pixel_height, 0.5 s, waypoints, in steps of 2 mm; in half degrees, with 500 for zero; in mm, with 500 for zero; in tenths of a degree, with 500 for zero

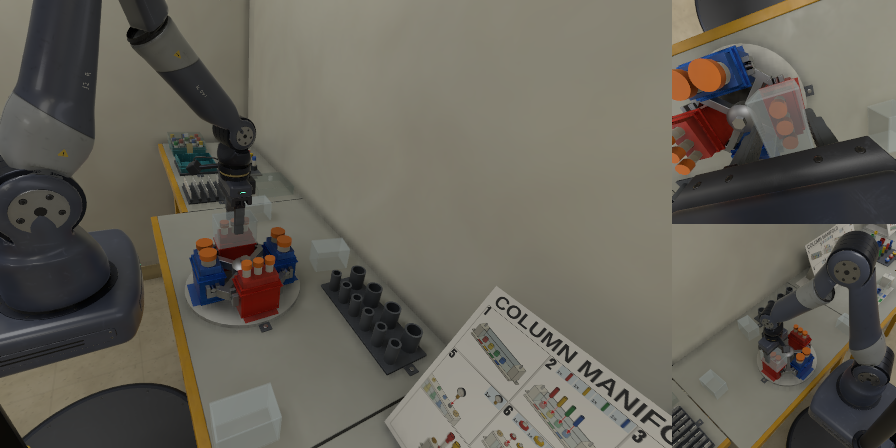R -187 429 690, -1 100 0, -51 0 86, 59. Base. Camera 1363, 7 50 86, 99 -15 0

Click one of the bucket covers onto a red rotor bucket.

R233226460500500500491 B500500500
